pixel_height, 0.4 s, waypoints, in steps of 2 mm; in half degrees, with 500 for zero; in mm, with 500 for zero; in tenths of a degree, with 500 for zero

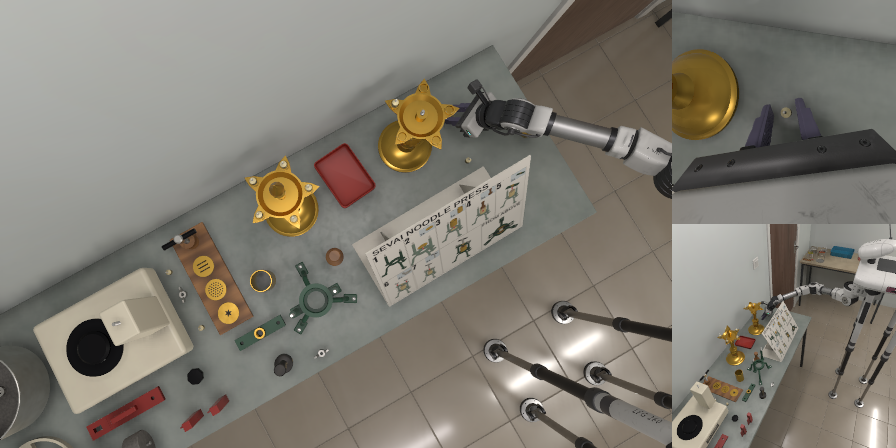R 313 1254 430, -47 83 30, 57 3 82, 32. Base. Camera 2056, 0 99 10, 100 0 0

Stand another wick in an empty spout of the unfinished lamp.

R451113401500500500478 B500500500
